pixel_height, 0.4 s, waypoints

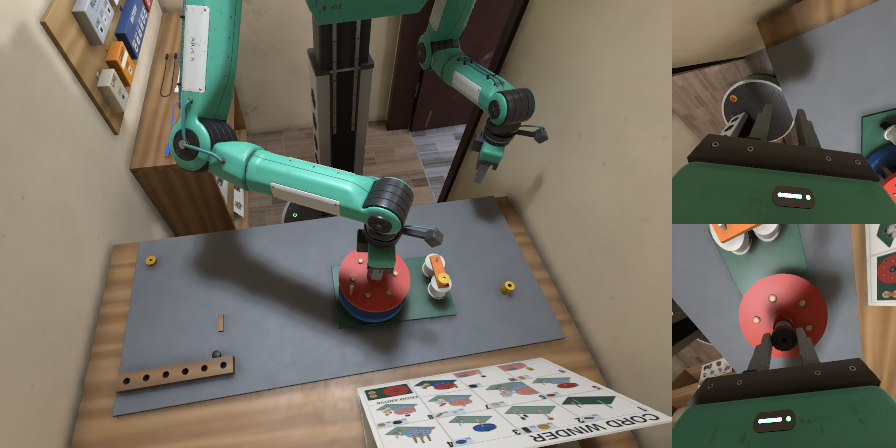R 86 688 356, 0 100 0, -5 0 -100, 36. L 377 719 644, 0 100 0, -37 0 -93, 35. Base. Camera 851, 0 83 56, 100 0 0

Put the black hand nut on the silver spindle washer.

R376264161501500500487 L479171132 B500500500
